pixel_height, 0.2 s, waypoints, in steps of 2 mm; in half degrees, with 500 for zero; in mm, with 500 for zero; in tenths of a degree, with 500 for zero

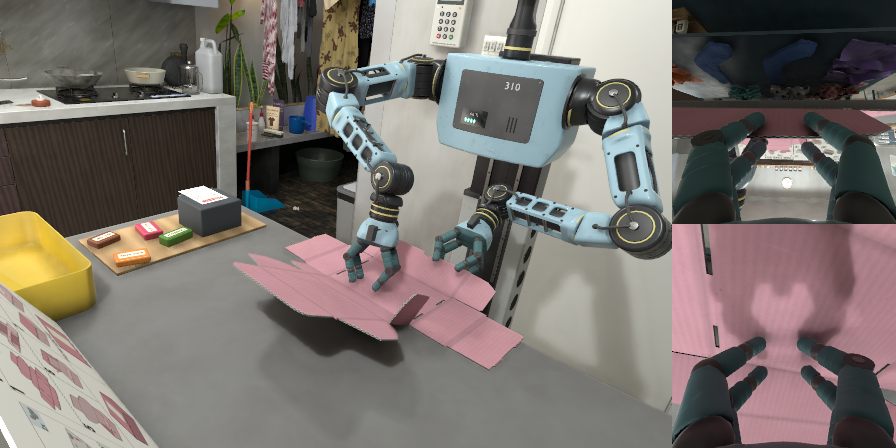R 108 493 834, -14 97 -21, 87 1 -50, 31, tips 19 -26 129, 19 21 129, -19 27 131, -19 -27 131. L 291 472 880, -61 51 -61, 71 0 -70, 39, tips 19 28 131, 19 -28 131, -19 -28 131, -19 28 131. Base. Camera 1334, 3 40 91, 100 -8 0

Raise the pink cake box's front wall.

R367282416499500499507t500499501i500507502m500500500r500500500 L435261446522500479500t500500500i500499500m500499500r500501500 B500500500
